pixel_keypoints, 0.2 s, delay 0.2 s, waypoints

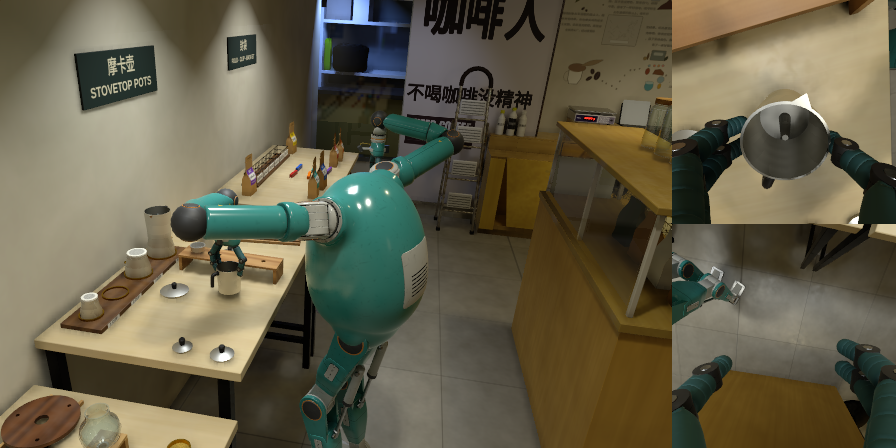R 164 -196 2094, -4 92 39, -6 -39 92, 100, tips 0 -60 145, 12 58 146, -12 58 147. L -347 143 1634, -5 92 39, 88 23 -43, 69, tips 0 45 145, 12 -41 146, -12 -41 147. Base. Camera 1734, 5 -92 -39

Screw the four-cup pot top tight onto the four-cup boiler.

R540386500540436497537420502t500498500i500500500m500500500 L375509477388560493365561463t500473496i500521497m500521497 B500499499
